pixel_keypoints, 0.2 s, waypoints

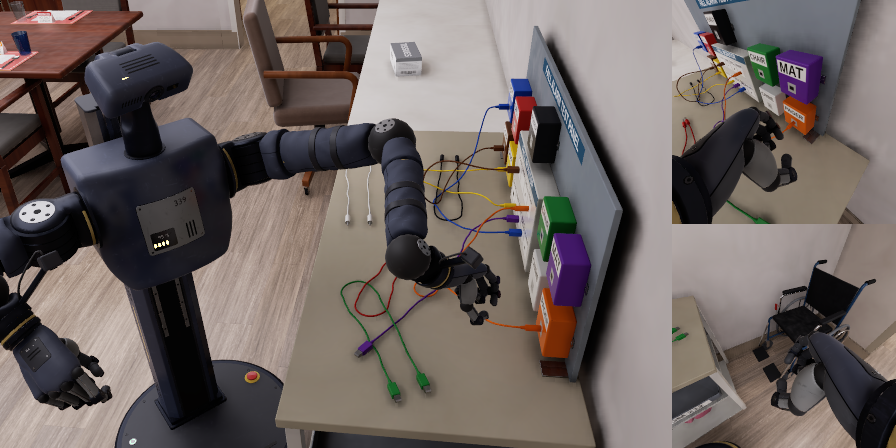R -349 245 928, 46 55 70, 52 47 -71, 14, tips 17 26 106, 17 67 108, 7 43 75, -10 40 66, -21 39 60. L 276 160 1090, 47 84 28, -56 52 -64, 14, tips 17 -27 106, 17 -68 108, 6 -43 74, -9 -40 66, -21 -39 59. Base. Camera 941, -4 -82 -57

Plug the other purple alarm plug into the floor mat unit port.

R209691500268728498274747502t500500500i499500500m500500500r500500500l500500500 L624549502646641500656622503t500501501m500500500r500500500l500500500 B500500500
